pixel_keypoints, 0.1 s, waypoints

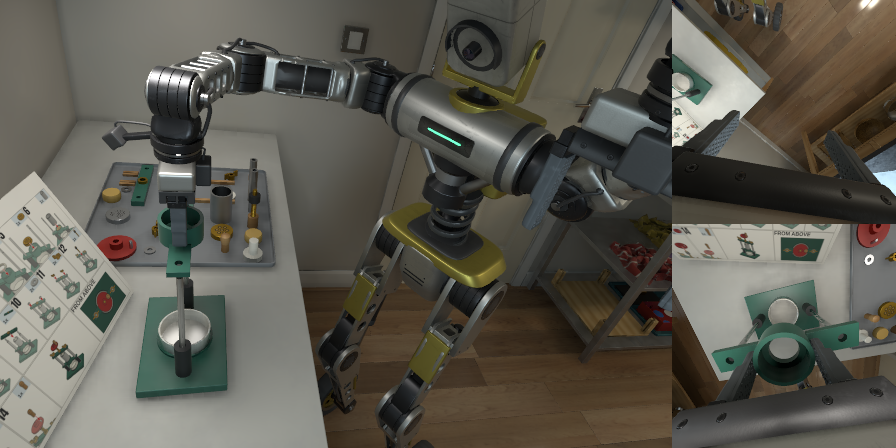R -241 -2 711, -16 80 58, -21 -60 77, 68. L 224 23 388, -17 80 57, 67 52 -53, 110. Base. Camera 739, 17 -80 -57

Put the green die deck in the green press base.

R342398502344522508347478497 L845341499 B499500500
